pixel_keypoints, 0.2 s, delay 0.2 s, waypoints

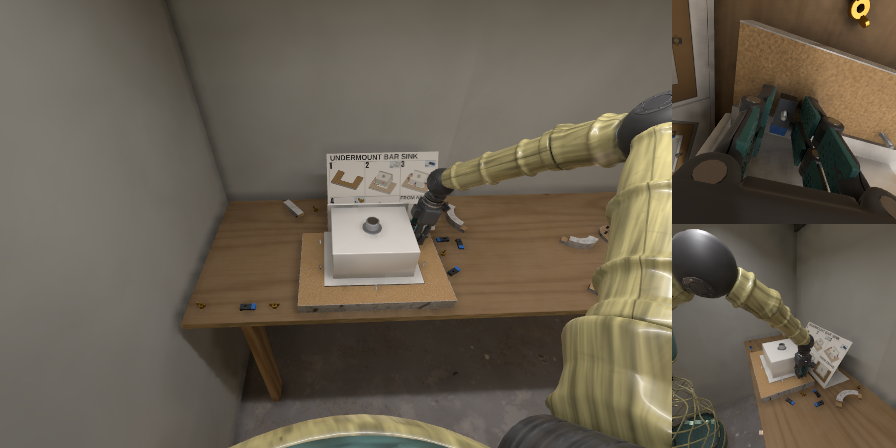R 284 44 1025, -17 74 65, 4 66 -75, 30. Base. Head -19 41. Camera 1609, 0 -75 -66

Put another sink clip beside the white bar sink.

R591474493577508490579519497 B500500500 E502503
